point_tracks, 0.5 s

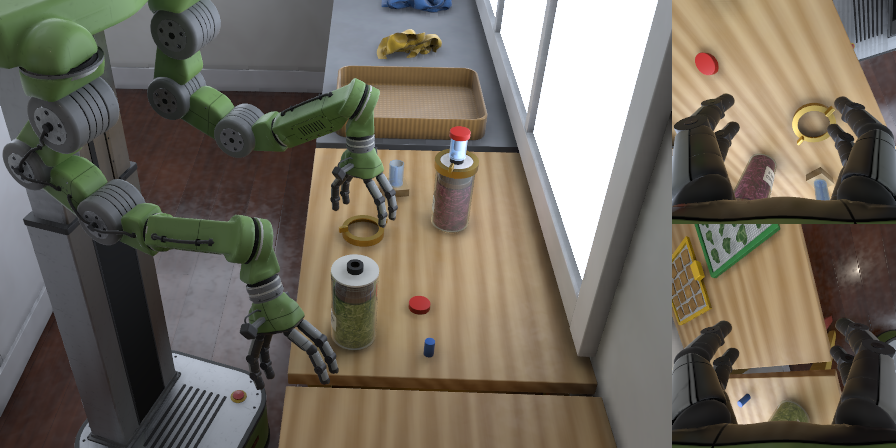R -70 261 1290, 30 93 21, -86 17 48, 116, tips 18 -66 147, 18 66 147, -18 66 147, -18 -66 147. L 60 -31 1637, 6 87 50, -77 -28 58, 112, tips 18 64 147, 18 -64 147, -18 -64 147, -18 64 147. Base. Camera 1111, 0 -80 -61
0: (272.3, 310.9, 1.265)
1: (327.9, 370.4, 1.257)
2: (262.6, 376.3, 1.323)
3: (0.018, -0.066, 0.147)
4: (0.018, 0.066, 0.147)
5: (-0.018, 0.066, 0.147)
6: (-0.018, -0.066, 0.147)
10: (360.2, 159.3, 1.578)
11: (339.3, 200.9, 1.675)
12: (386.7, 217.0, 1.599)
13: (0.018, 0.064, 0.147)
14: (0.018, -0.064, 0.147)
15: (-0.018, -0.064, 0.147)
16: (-0.018, 0.064, 0.147)
base: (0.000, 0.000, 0.000)

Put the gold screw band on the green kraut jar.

0: (272.1, 310.7, 1.265)
1: (327.8, 370.3, 1.257)
2: (262.5, 376.2, 1.322)
10: (363.7, 164.0, 1.659)
11: (348.7, 194.9, 1.776)
12: (378.4, 222.5, 1.682)
